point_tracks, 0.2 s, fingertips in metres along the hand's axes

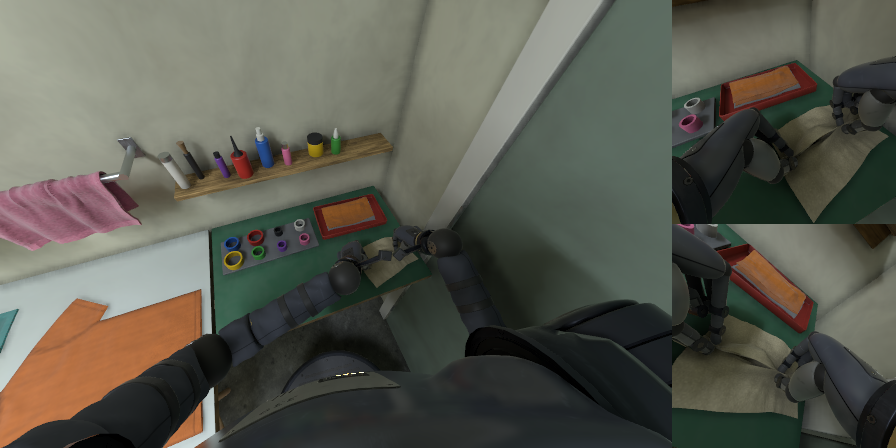R 202 86 732, -2 60 80, -31 -77 56, 0, tips 16 39 122, 17 54 123, 7 45 62, -10 43 56, -22 42 50. L 94 115 709, 46 43 78, 25 78 -57, 1, tips 17 -27 124, 19 -41 122, 6 -45 63, -10 -42 56, -22 -41 51. Base. Camera 653, 0 -59 -80
0: (406.8, 228.2, 0.635)
1: (398.2, 252.0, 0.726)
2: (395.4, 246.9, 0.737)
3 thumb: (0.016, 0.039, 0.122)
4 index: (0.017, 0.054, 0.123)
5 middle: (0.007, 0.045, 0.062)
6 ring: (-0.010, 0.043, 0.056)
7 little: (-0.022, 0.042, 0.050)
10: (349.3, 246.4, 0.616)
11: (365.8, 262.3, 0.703)
12: (363.6, 256.5, 0.715)
13 thumb: (0.017, -0.027, 0.124)
14 index: (0.019, -0.041, 0.122)
15 middle: (0.006, -0.045, 0.063)
16 ring: (-0.010, -0.042, 0.056)
17 little: (-0.022, -0.041, 0.051)
base: (0.000, 0.000, 0.000)

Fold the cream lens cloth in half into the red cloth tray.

0: (406.7, 228.5, 0.640)
1: (398.2, 252.3, 0.730)
2: (395.4, 247.3, 0.741)
3 thumb: (0.017, 0.051, 0.118)
4 index: (0.019, 0.042, 0.119)
5 middle: (0.007, 0.045, 0.063)
6 ring: (-0.010, 0.043, 0.057)
7 little: (-0.021, 0.041, 0.051)
10: (349.0, 246.9, 0.621)
11: (365.2, 262.5, 0.709)
12: (363.1, 257.0, 0.720)
13 thumb: (0.017, -0.047, 0.118)
14 index: (0.021, -0.030, 0.116)
17 little: (-0.022, -0.042, 0.051)
